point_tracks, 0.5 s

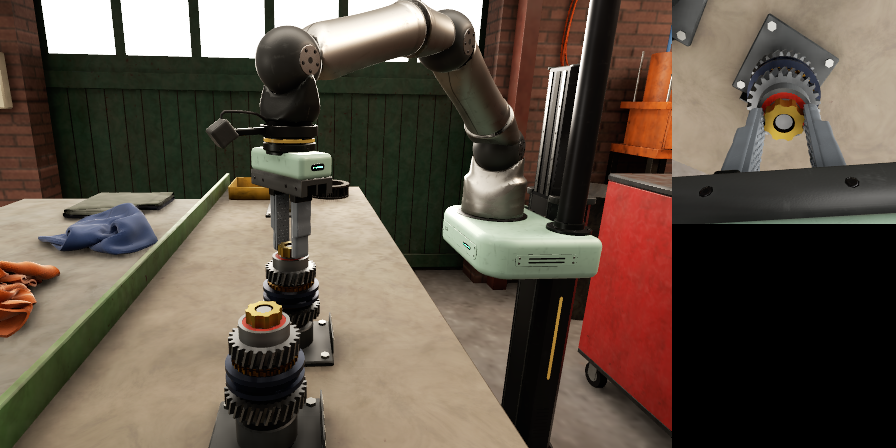R -59 26 581, -2 96 27, -65 -21 73, 31. Base. Camera 328, 2 -96 -27
0: (288.6, 149.8, 0.549)
1: (301.1, 248.0, 0.562)
2: (278.5, 238.3, 0.600)
base: (0.000, 0.000, 0.000)

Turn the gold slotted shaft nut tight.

0: (288.7, 149.8, 0.549)
1: (285.9, 248.0, 0.561)
2: (292.9, 238.3, 0.601)
